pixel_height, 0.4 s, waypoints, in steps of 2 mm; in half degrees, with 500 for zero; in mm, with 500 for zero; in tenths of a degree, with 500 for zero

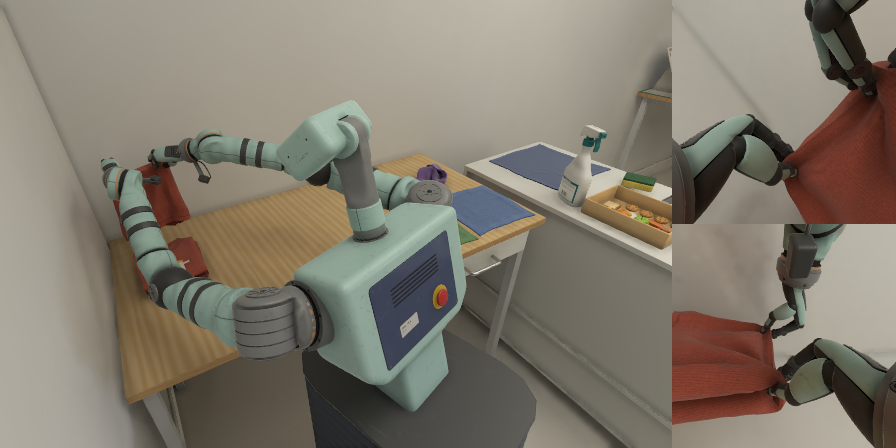R -523 454 1032, -58 59 56, -81 -44 -37, 1, tips 14 30 105, 18 43 106, 7 44 106. L -631 467 979, -42 71 56, 54 70 -47, 2, tips 9 -27 104, 18 -41 105, 3 -43 107. Base. Camera 1523, -2 55 84, 100 4 0

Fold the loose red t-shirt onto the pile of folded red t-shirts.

R159167528500500503499t503534480i497475486m497489493 L116179522500500500498t508463481i496524486m502517490 B500500500
